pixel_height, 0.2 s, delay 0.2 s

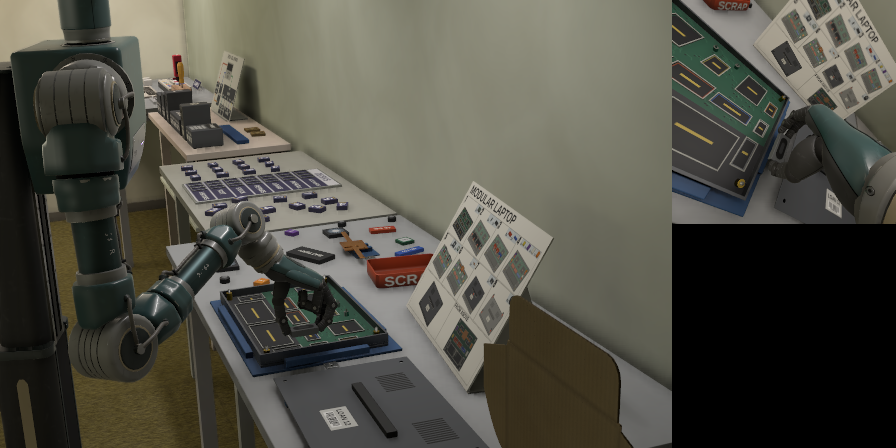R -84 629 1541, 2 100 -7, 95 0 32, 45, tips 15 16 124, 24 76 125, 7 76 125, -10 42 56, -22 42 51. Base. Camera 704, -1 28 96, 100 4 0

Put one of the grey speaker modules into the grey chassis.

R287328059500500500485t500509499i500496499m500495499r500500501l501499501 B500500500
